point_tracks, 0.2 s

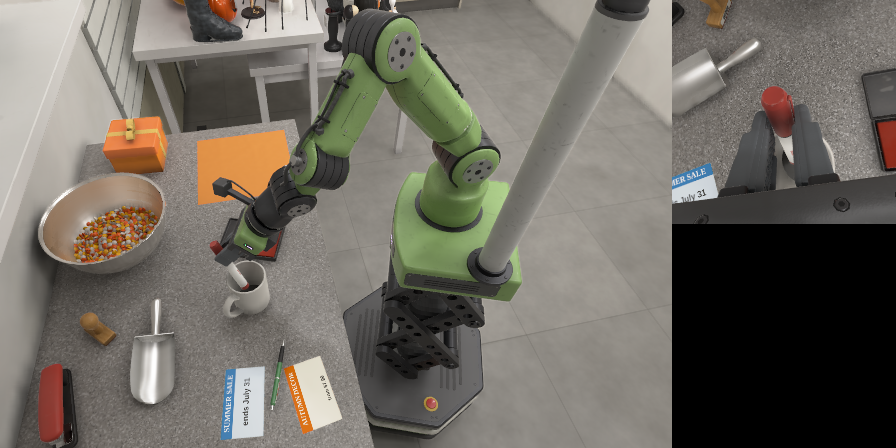R -210 56 815, -63 48 60, 11 -71 69, 18. Camera 834, 0 -63 -78
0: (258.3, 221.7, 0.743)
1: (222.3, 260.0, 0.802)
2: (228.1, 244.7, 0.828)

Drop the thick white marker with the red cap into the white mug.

0: (266.4, 234.6, 0.765)
1: (231.4, 269.0, 0.827)
2: (235.5, 257.5, 0.847)
